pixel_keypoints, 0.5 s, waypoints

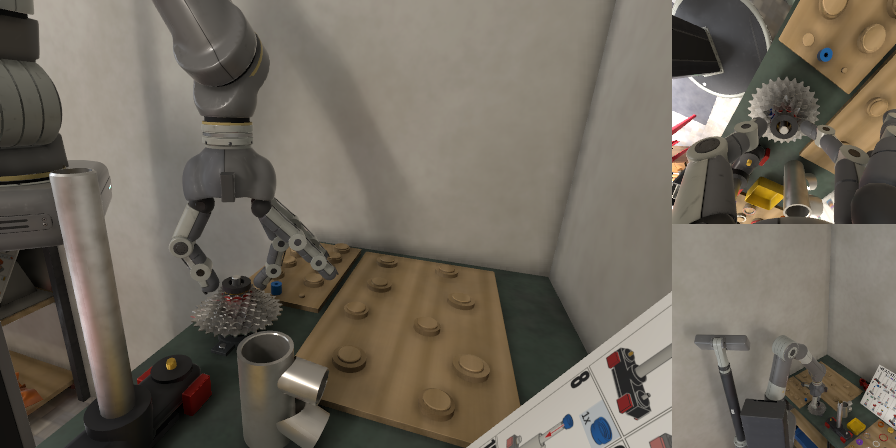R -137 70 496, -3 95 31, 98 -4 22, 45, tips 0 -35 176, 30 124 157, 0 33 179, -30 124 157. Camera 320, 4 -95 -31

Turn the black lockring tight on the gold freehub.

R395448499386589457413562538t500500500i500500500m500499500r500500500
